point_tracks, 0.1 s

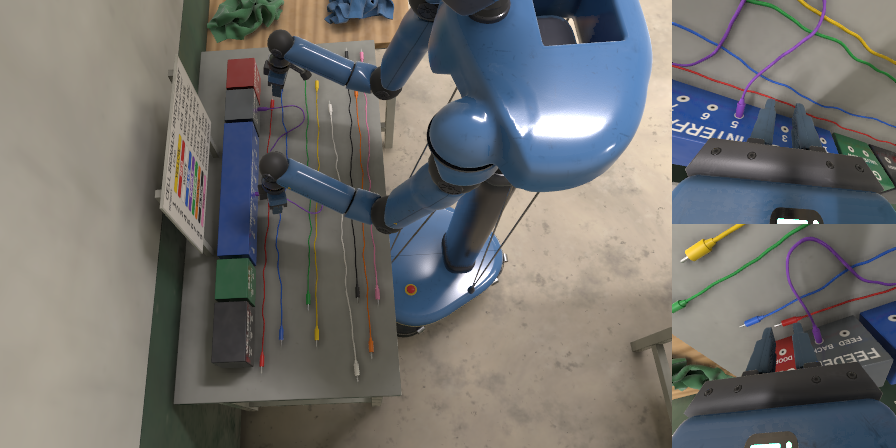R -186 -436 1714, -13 34 93, -19 91 -36, 27. L -175 -55 1556, -7 41 91, 24 89 -38, 26. Base. Camera 2343, -6 -38 -92
0: (278.4, 64.9, 1.602)
1: (278.9, 81.8, 1.722)
2: (275.5, 93.7, 1.705)
10: (273.9, 184.6, 1.447)
11: (276.7, 211.1, 1.548)
12: (273.6, 197.1, 1.565)
base: (0.000, 0.000, 0.000)

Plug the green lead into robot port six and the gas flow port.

0: (281.9, 60.3, 1.608)
1: (283.5, 76.7, 1.729)
2: (278.0, 88.1, 1.714)
10: (278.4, 194.9, 1.437)
11: (282.3, 221.4, 1.536)
12: (276.6, 208.1, 1.553)
